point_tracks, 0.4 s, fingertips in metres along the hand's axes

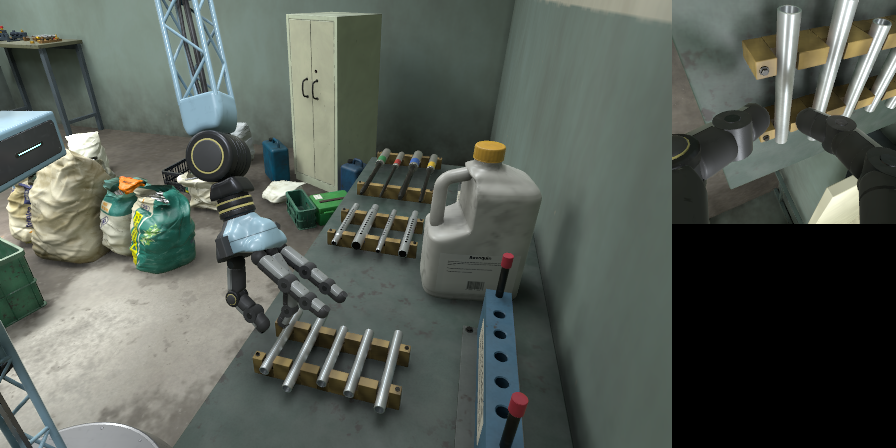R -106 155 695, 30 95 4, 86 -25 -45, 20, tips 0 -24 176, 30 117 163, 0 20 177, -30 115 165. Camera 1364, 0 -87 -49
0: (248.7, 247.5, 0.690)
1: (261.8, 317.8, 0.704)
2: (280.7, 314.1, 0.686)
3 thumb: (0.000, -0.024, 0.176)
4 index: (0.030, 0.117, 0.163)
5 middle: (0.000, 0.020, 0.177)
6 ring: (-0.030, 0.115, 0.165)

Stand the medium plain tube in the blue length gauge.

0: (262.3, 234.8, 0.729)
1: (269.0, 304.1, 0.731)
2: (289.2, 299.9, 0.711)
4 index: (0.030, 0.124, 0.157)
5 middle: (0.000, 0.022, 0.177)
6 ring: (-0.030, 0.124, 0.158)
